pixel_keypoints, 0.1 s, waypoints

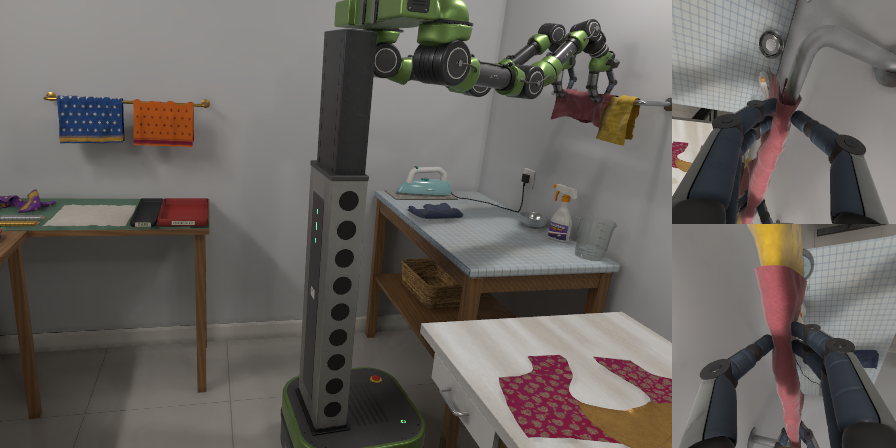R 941 -454 1836, 13 93 34, -97 20 -17, 14, tips 0 -18 145, 12 13 150, -12 13 151. L 896 -519 2026, 13 93 34, 90 -26 36, 14, tips 0 16 145, 12 -13 150, -12 -18 150. Base. Camera 1478, 6 -95 -30

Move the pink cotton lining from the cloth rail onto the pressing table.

R763251498765302497759304499t500508497i500485494m500484493 L726250498728297497724299500t500493498i500515494m500517494 B500500500
